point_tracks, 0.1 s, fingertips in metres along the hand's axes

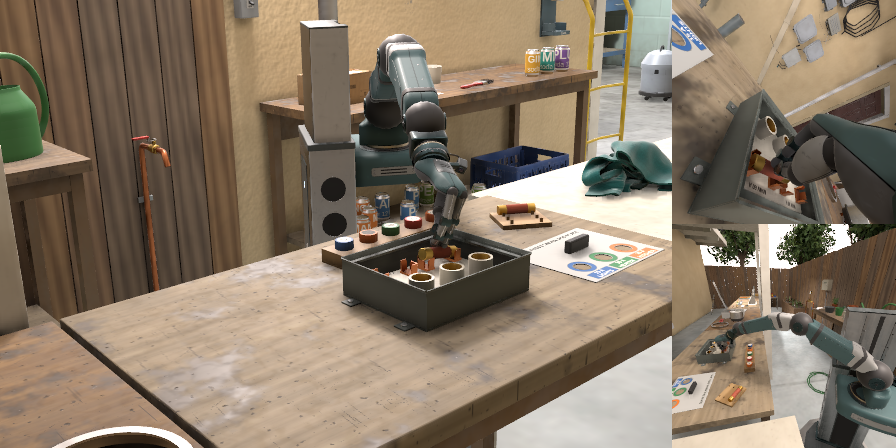R 174 25 1365, -18 98 -5, 34 2 -94, 0, tips 12 44 123, 21 48 125, 4 48 125. Base. Camera 511, -3 -95 -30
0: (452.2, 167.5, 1.371)
1: (437.2, 238.1, 1.374)
2: (442.7, 238.5, 1.356)
3 thumb: (0.012, 0.044, 0.123)
4 index: (0.021, 0.048, 0.125)
5 middle: (0.004, 0.048, 0.125)
base: (0.000, 0.000, 0.000)

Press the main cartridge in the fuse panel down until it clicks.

0: (452.5, 179.3, 1.372)
1: (437.4, 249.7, 1.378)
2: (442.9, 250.4, 1.360)
3 thumb: (0.017, 0.058, 0.118)
4 index: (0.020, 0.038, 0.120)
5 middle: (0.005, 0.043, 0.122)
